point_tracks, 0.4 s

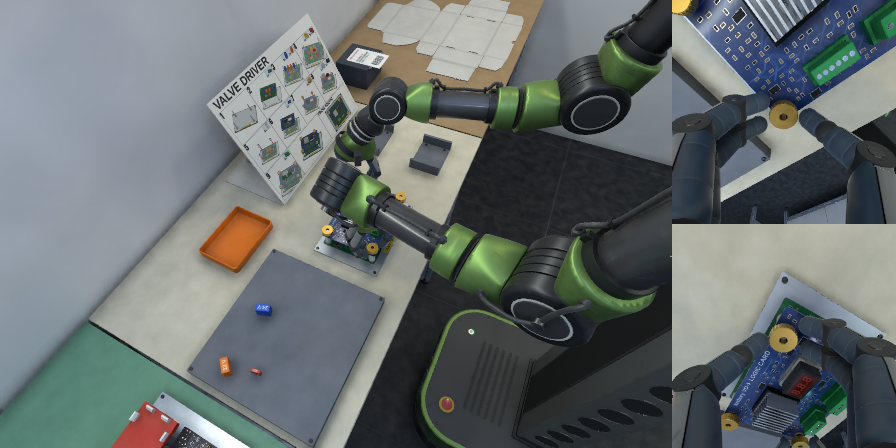R 49 -100 949, 7 58 81, 99 -14 2, 26, tips 0 -22 145, 12 21 147, -12 21 147. L 78 46 843, 3 58 82, 94 -29 16, 26, tips 0 22 145, 12 -21 146, -12 -21 147. Base. Camera 766, -5 -58 -81
0: (353.9, 144.2, 0.852)
1: (345.8, 182.7, 0.948)
2: (364.7, 180.1, 0.949)
3: (0.000, -0.022, 0.145)
4: (0.012, 0.021, 0.147)
5: (-0.012, 0.021, 0.147)
10: (374.4, 210.7, 0.745)
11: (381.5, 241.4, 0.846)
12: (361.6, 247.7, 0.839)
13: (0.000, 0.022, 0.145)
14: (0.012, -0.021, 0.146)
15: (-0.012, -0.021, 0.147)
base: (0.000, 0.000, 0.000)

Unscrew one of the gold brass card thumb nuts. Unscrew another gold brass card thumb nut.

0: (354.4, 145.5, 0.853)
1: (345.1, 182.3, 0.952)
2: (364.1, 182.5, 0.949)
4: (0.012, 0.020, 0.146)
10: (373.8, 211.4, 0.747)
11: (382.5, 243.9, 0.846)
12: (361.3, 246.9, 0.844)
14: (0.012, -0.022, 0.146)
15: (-0.012, -0.022, 0.147)
